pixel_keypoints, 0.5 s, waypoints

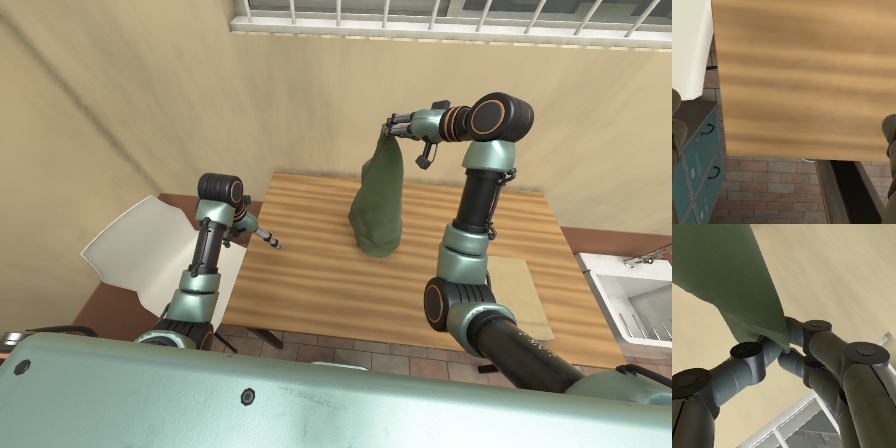R 132 -218 568, -51 -25 82, -83 -11 -55, 0, tips 0 -10 146, 12 3 147, -12 3 147. L -249 57 723, 0 56 83, 99 9 -6, 126, tips 0 75 145, 12 -74 147, -12 -74 147. Base. Camera 831, 0 -56 -83

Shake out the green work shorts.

R605285347557293361548286347t500524487i500480490m500480490 L403493499440530500392524499 B499500500
